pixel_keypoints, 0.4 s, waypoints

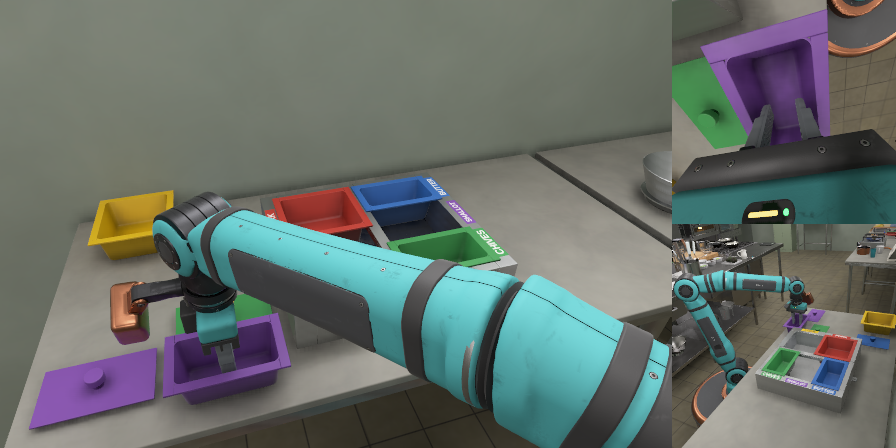R -162 196 654, 1 82 57, 28 54 -79, 32. Camera 585, -1 -82 -57

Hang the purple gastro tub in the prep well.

R378618513390673528395735495
